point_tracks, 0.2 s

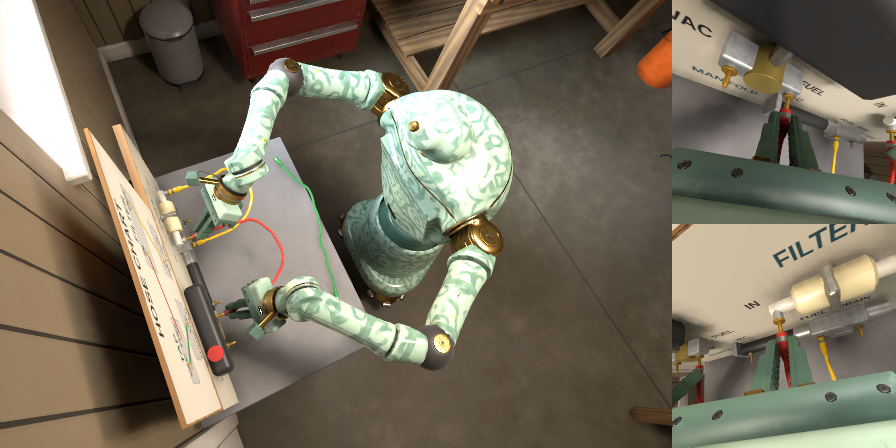R -316 17 951, -61 67 43, -45 -74 50, 12. L -235 198 929, -82 22 53, -34 -93 -14, 12. Base. Camera 1134, 13 -36 -93
0: (225.4, 194.4, 0.899)
1: (202.2, 235.3, 0.943)
2: (198.2, 225.1, 0.959)
10: (271.2, 303.3, 0.866)
11: (229.9, 303.1, 0.927)
12: (235.2, 315.8, 0.932)
base: (0.000, 0.000, 0.000)

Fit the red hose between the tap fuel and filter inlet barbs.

0: (223.1, 194.8, 0.897)
1: (199.1, 233.8, 0.943)
2: (196.7, 227.5, 0.953)
10: (269.1, 304.2, 0.865)
11: (228.9, 306.4, 0.927)
12: (232.1, 314.3, 0.929)
